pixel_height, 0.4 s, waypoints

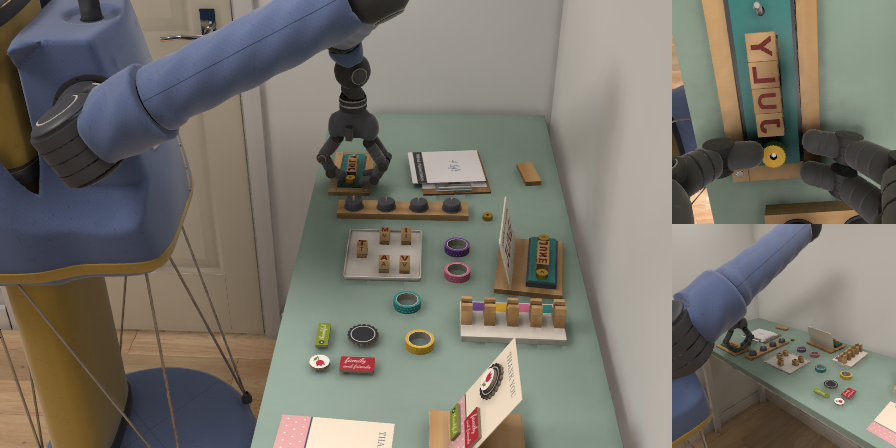R 8 965 1715, -1 100 0, 97 1 -24, 32, tips 0 -29 159, 15 25 160, -15 25 160. Base. Camera 985, -2 53 85, 100 4 0

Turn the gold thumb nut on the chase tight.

R341182020500500500495t500505499i500501500m500500500 B500500500
